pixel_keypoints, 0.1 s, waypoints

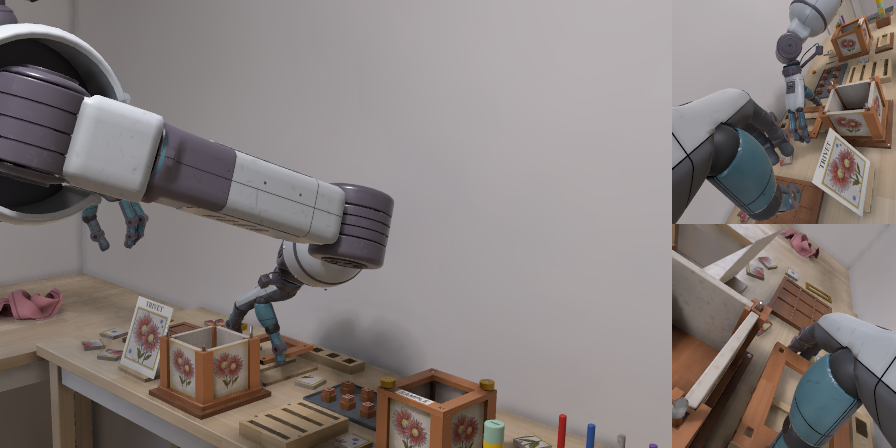R -168 264 1827, -2 98 19, -71 -14 69, 119, tips 22 -18 149, 30 137 150, 6 136 151. L -469 35 1859, 16 97 17, -98 14 10, 36, tips 22 -30 153, 34 -86 155, 9 -86 154. Base. Camera 652, 2 -98 -18

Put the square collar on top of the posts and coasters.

R417540486439635486396614487t499513503i500487504m500494501 L270440500268524500296519500t500500500i500501500m500500500
